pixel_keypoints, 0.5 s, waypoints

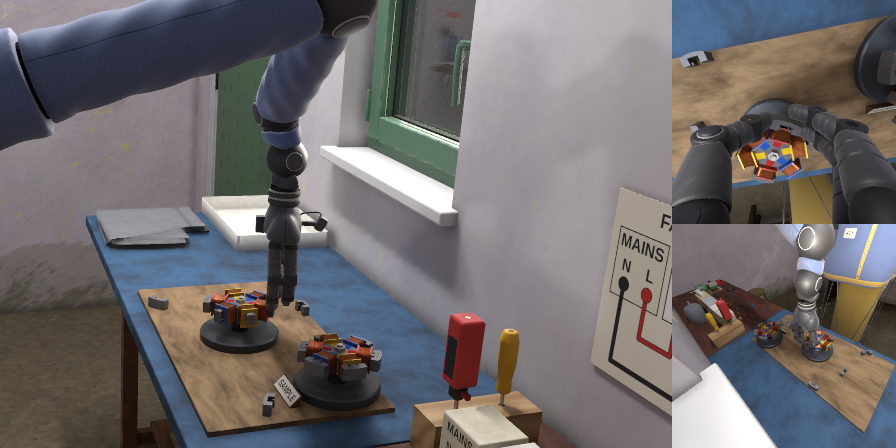R -111 134 1628, -8 97 24, 15 25 -96, 26, tips 0 -26 176, 15 15 175, -15 32 179. Base. Camera 690, 8 -96 -27

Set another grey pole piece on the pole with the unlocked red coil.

R445518501440603497442612505t500511497i500500500m500480494 B500500500
